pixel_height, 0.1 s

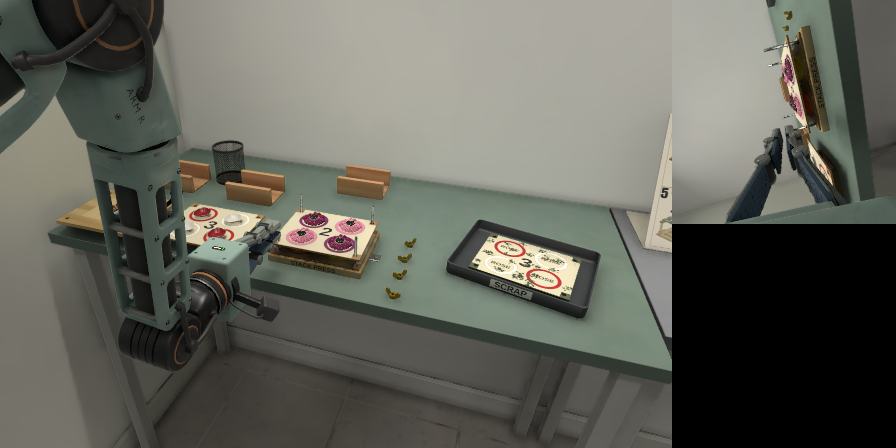R -107 392 637, 31 9 95, -3 100 -8, 8. Base. Camera 478, 1 51 86, 100 -1 0

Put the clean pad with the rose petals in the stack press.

R241236073501500500501 B500500500
